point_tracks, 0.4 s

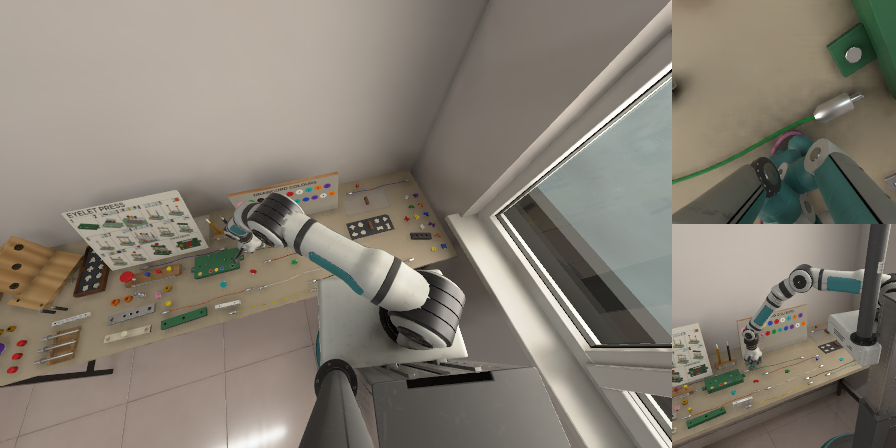R -377 109 1061, -3 37 93, -26 -90 35, 20, tips 0 31 91, -17 8 108, 10 5 145, -7 9 147, 5 3 128. Base. Camera 996, 0 -48 -88
0: (247.0, 238.2, 0.949)
1: (255.9, 250.0, 1.054)
2: (254.8, 242.1, 1.068)
3: (0.000, 0.031, 0.091)
4: (-0.017, 0.008, 0.108)
5: (0.010, 0.005, 0.145)
6: (-0.007, 0.009, 0.147)
7: (0.005, 0.003, 0.128)
base: (0.000, 0.000, 0.000)

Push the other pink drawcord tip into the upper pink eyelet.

0: (246.3, 240.2, 0.937)
1: (255.6, 253.1, 1.038)
2: (254.6, 245.4, 1.053)
3: (0.000, 0.028, 0.101)
4: (-0.021, 0.007, 0.096)
5: (0.007, 0.009, 0.147)
6: (-0.007, 0.010, 0.147)
7: (0.017, 0.006, 0.111)
